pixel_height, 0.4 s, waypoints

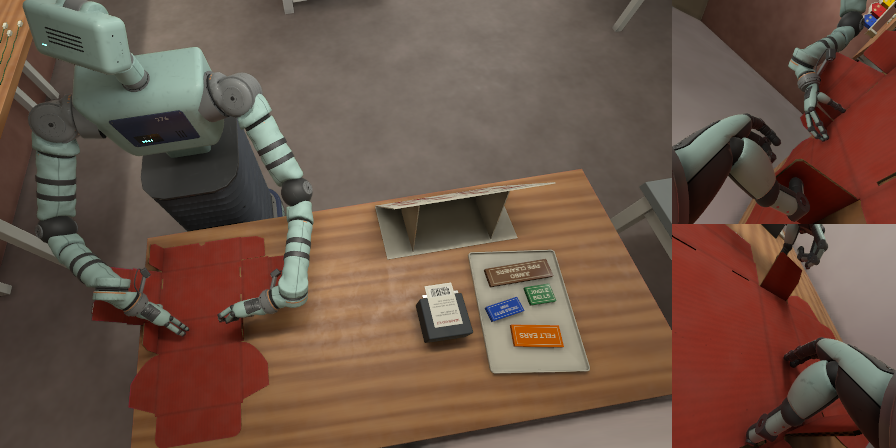R -520 1040 190, 1 100 -2, 82 -2 -57, 81, tips 13 -11 103, 18 89 104, 3 90 105. L -323 980 184, -57 79 -23, 73 62 29, 32, tips 13 -9 91, 13 -69 92, 5 -37 62. Base. Camera 1053, -4 90 43, 100 4 0

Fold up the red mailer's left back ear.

R173320003503500503500t500500500i500500500m502500502 L218325048510476482499t500499500i500499500m500500499 B500500500
